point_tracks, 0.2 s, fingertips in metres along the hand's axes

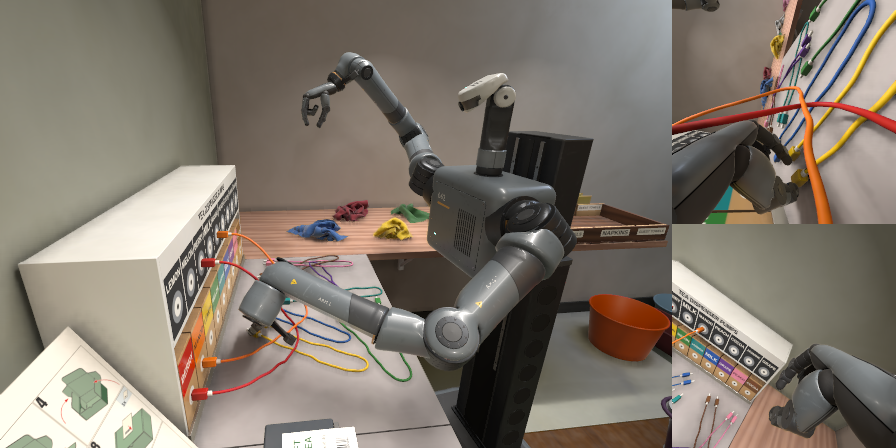R -75 -335 1157, -14 96 24, -98 -10 -18, 12, tips 17 26 124, 25 66 125, 6 44 75, -13 40 67. L -199 253 886, -50 68 54, -29 45 -84, 13, tips 17 -26 123, 25 -67 125, 6 -44 75, -13 -40 67. Base. Camera 567, 1 -94 -33
0: (316.8, 82.3, 1.128)
1: (316.9, 121.7, 1.160)
2: (307.1, 120.2, 1.154)
3 thumb: (0.017, 0.026, 0.124)
4 index: (0.025, 0.066, 0.125)
5 middle: (0.006, 0.044, 0.075)
6 ring: (-0.013, 0.040, 0.067)
10: (275.4, 296.5, 0.822)
11: (252.6, 328.1, 0.873)
12: (258.9, 319.1, 0.900)
13 thumb: (0.017, -0.026, 0.123)
14 index: (0.025, -0.067, 0.125)
15 middle: (0.006, -0.044, 0.075)
16 ring: (-0.013, -0.040, 0.067)
base: (0.000, 0.000, 0.000)

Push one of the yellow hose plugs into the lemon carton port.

0: (316.7, 82.4, 1.128)
1: (316.8, 121.8, 1.160)
2: (307.1, 120.3, 1.155)
4 index: (0.026, 0.067, 0.125)
5 middle: (0.006, 0.043, 0.075)
10: (276.0, 299.1, 0.825)
11: (253.1, 330.6, 0.875)
12: (259.2, 321.4, 0.903)
16 ring: (-0.013, -0.040, 0.066)
